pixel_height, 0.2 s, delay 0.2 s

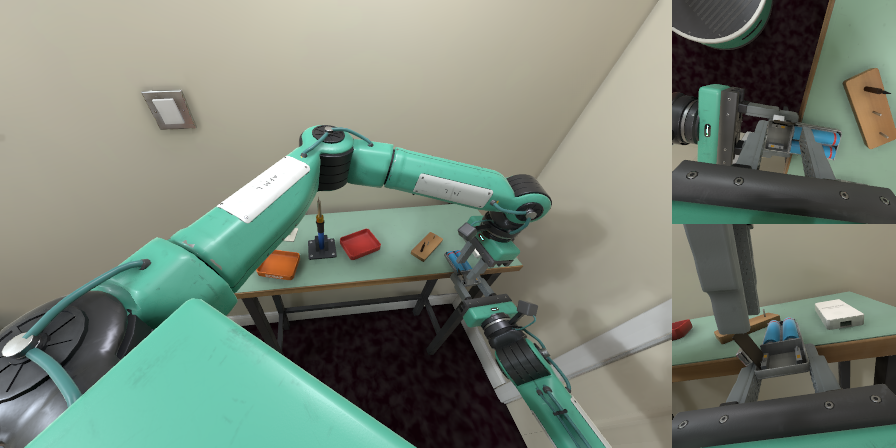R 343 549 360, -16 4 99, 99 0 16, 47. L 320 484 347, -11 99 -2, -16 0 99, 37. Head 30 44. Camera 544, 0 70 72, 100 0 0

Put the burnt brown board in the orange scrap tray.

R464276000500500500490 L468267058496501527500
